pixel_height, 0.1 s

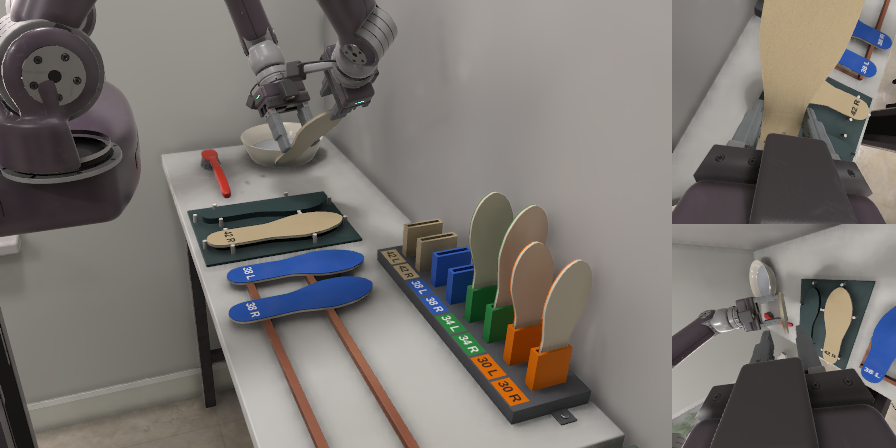R -3 327 1087, -21 63 74, 36 76 -54, 34. L -71 452 1234, 37 76 -53, -82 0 -58, 56. Base. Camera 598, 0 46 89, 100 0 0

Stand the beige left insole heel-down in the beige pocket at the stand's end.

R333101273500500500500 L298141148501500500496 B500500500
